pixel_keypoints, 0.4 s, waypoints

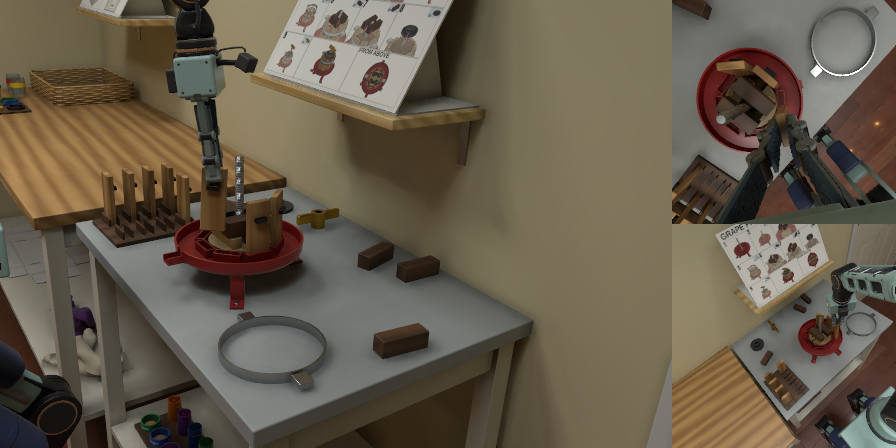R -201 -92 1077, 8 94 32, 1 32 -95, 11. Base. Camera 550, 5 -93 -37

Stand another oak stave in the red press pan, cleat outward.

R377337507392441504387447514 B500500500
